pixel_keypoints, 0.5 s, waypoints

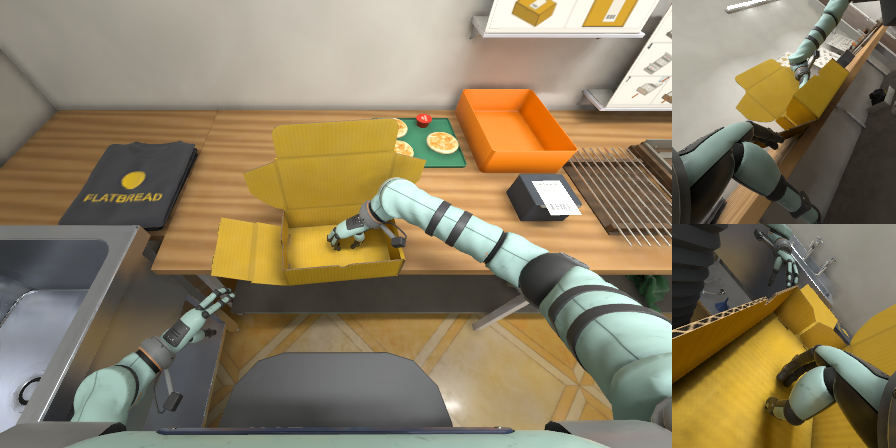R 27 56 680, -2 56 83, -100 2 -4, 25, tips 13 23 103, 17 60 105, 4 61 105. L -251 196 585, 32 4 95, -44 89 11, 81, tips 13 10 103, 18 -89 104, 3 -90 105. Base. Head 0 52. Camera 1426, 0 -57 -82

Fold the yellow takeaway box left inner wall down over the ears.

R512495512523534511497535510t499482502i502509502m499502501 L346656543383656536399599535t500500500i500501500m500500500
